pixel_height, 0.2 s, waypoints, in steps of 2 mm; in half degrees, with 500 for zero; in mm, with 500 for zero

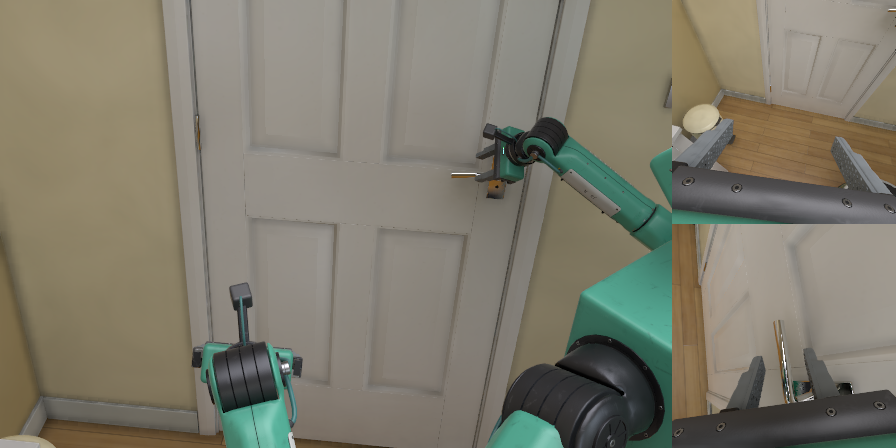R 359 871 1550, -43 66 61, 7 -65 75, 44. L -94 769 814, -8 59 80, 99 10 2, 110. Camera 1932, 2 56 83, 100 -4 0

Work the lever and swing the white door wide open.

R479167529499500500500 L247355581501501499500
